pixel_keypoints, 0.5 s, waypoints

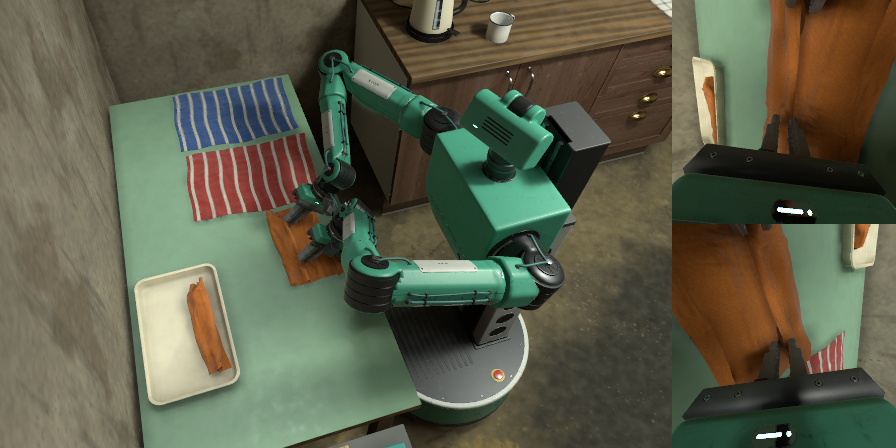R -132 -14 1645, -68 60 43, -67 -26 -69, 14. L -86 94 1567, -68 55 48, 69 25 68, 14. Base. Camera 2139, 2 -60 -80

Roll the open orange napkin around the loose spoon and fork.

R486448495465489497453483493 L502508494478544495469540495 B500500500
